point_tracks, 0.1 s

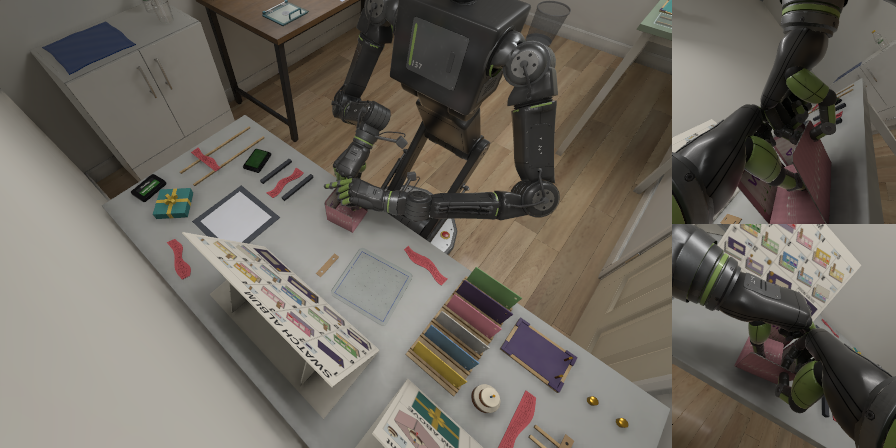R 42 -99 997, -7 67 74, -61 56 -56, 0, tips 15 34 106, 20 47 104, 6 45 62, -10 43 56, -22 42 51. L 16 -75 971, -67 21 71, 69 55 48, 67, tips 18 8 124, 14 -105 124, 6 -44 74, -10 -40 66, -22 -39 60. Base. Camera 838, -3 -55 -84
0: (353.8, 156.9, 0.908)
1: (351.1, 188.0, 1.003)
2: (347.1, 191.3, 0.991)
3: (0.015, 0.034, 0.106)
4: (0.020, 0.047, 0.104)
5: (0.006, 0.045, 0.062)
6: (-0.010, 0.043, 0.056)
7: (-0.022, 0.042, 0.051)
10: (371.2, 184.7, 0.885)
11: (350.5, 205.6, 0.991)
12: (330.0, 187.9, 0.950)
13: (0.018, 0.008, 0.124)
14: (0.014, -0.105, 0.124)
15: (0.006, -0.044, 0.074)
16: (-0.010, -0.040, 0.066)
17: (-0.022, -0.039, 0.060)
base: (0.000, 0.000, 0.000)

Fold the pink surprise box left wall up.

0: (354.0, 158.5, 0.908)
1: (351.1, 189.1, 1.003)
2: (347.1, 192.5, 0.992)
3: (0.016, 0.038, 0.105)
4: (0.023, 0.035, 0.095)
5: (0.006, 0.045, 0.063)
7: (-0.021, 0.042, 0.051)
10: (370.6, 185.3, 0.894)
11: (350.3, 206.4, 1.000)
12: (330.0, 188.8, 0.960)
13: (0.019, 0.008, 0.123)
14: (0.016, -0.106, 0.124)
17: (-0.021, -0.039, 0.059)
